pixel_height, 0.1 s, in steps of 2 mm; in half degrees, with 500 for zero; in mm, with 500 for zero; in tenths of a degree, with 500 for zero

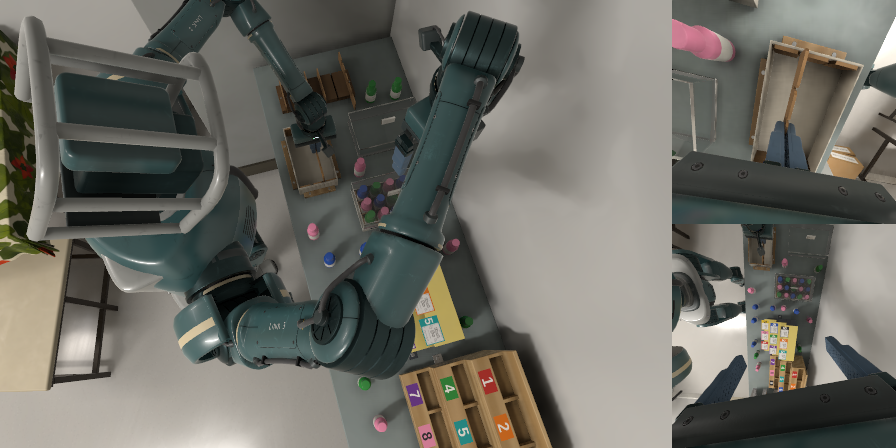R 141 574 285, -1 100 0, 84 1 54, 110. L -60 1104 541, 0 100 0, -96 0 -26, 2. Base. Camera 1973, 0 96 28, 100 0 0

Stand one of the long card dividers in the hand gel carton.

R432145699 L315150423500500500498 B500500500
